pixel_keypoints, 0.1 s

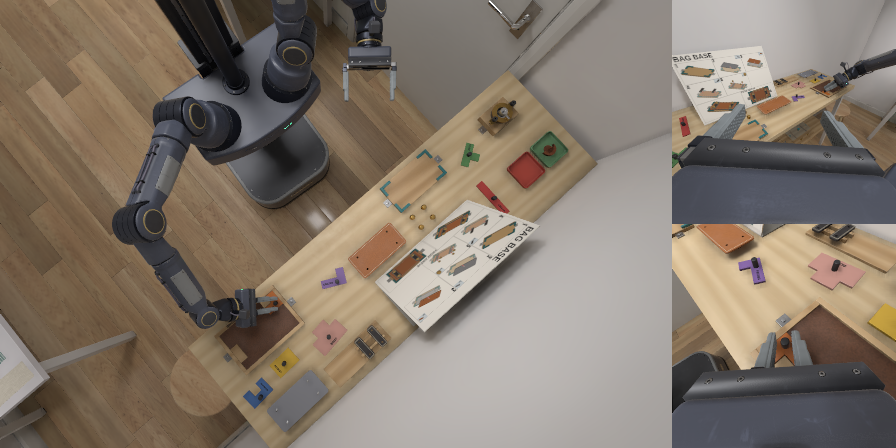R -201 255 1196, 76 2 65, 6 99 -10, 22. L 89 -341 1000, 1 99 13, -100 0 4, 110. Base. Camera 1256, 1 -10 -100

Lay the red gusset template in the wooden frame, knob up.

R400610475435598477435617477 L532238500508309500556308500
